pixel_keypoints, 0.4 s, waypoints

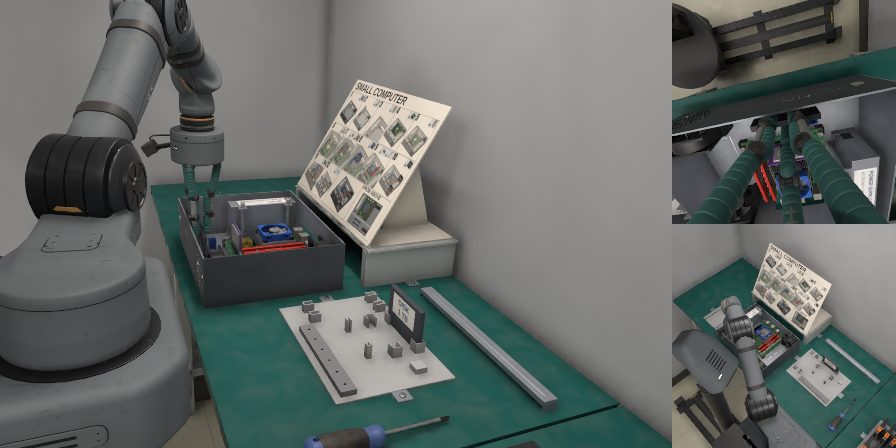R -277 5 1121, -7 93 35, -78 -27 56, 16. Base. Camera 491, 5 -93 -35

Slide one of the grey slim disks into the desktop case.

R363425504368513505359507501
